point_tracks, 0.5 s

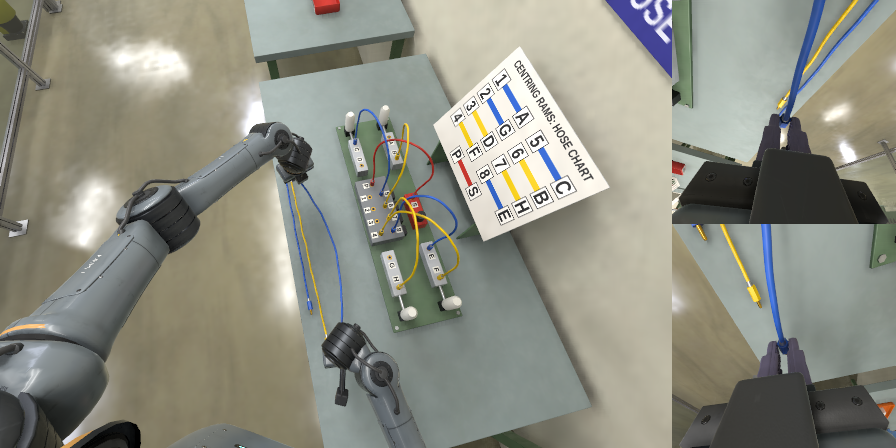R 21 345 757, 3 52 86, 99 -11 4, 14. L -128 -153 920, -14 6 99, -84 52 -15, 14. Base. Camera 952, 0 -36 -93
0: (343.1, 350.9, 0.654)
1: (336.8, 358.6, 0.756)
2: (349.8, 356.9, 0.757)
10: (294.2, 163.9, 0.802)
11: (289.4, 176.4, 0.918)
12: (298.7, 171.1, 0.923)
base: (0.000, 0.000, 0.000)

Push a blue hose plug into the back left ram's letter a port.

0: (347.7, 329.1, 0.608)
1: (341.8, 327.8, 0.722)
2: (350.0, 327.7, 0.722)
10: (279.9, 129.0, 0.745)
11: (285.5, 152.6, 0.861)
12: (290.0, 147.6, 0.864)
